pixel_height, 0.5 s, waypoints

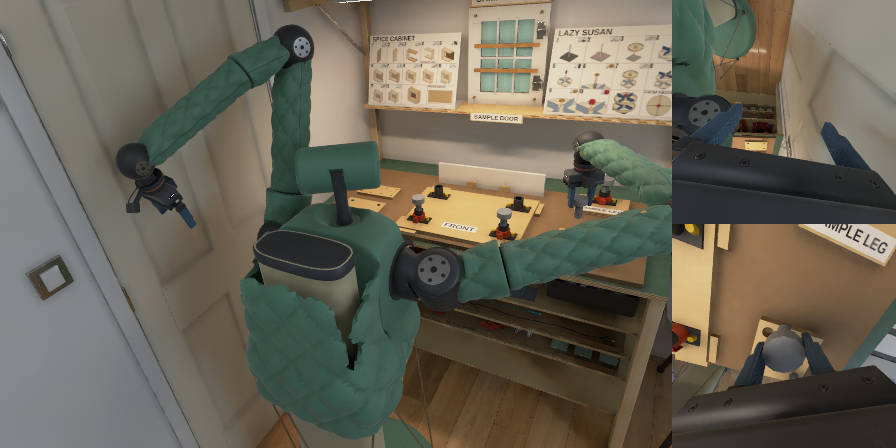R 704 839 1347, 0 100 0, 100 0 0, 48. L -517 565 1083, 7 94 34, -81 -15 57, 110. Base. Camera 991, -7 51 86, 99 14 0

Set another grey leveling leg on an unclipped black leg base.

R535184162500435500490 L175215427500500500500 B500500500
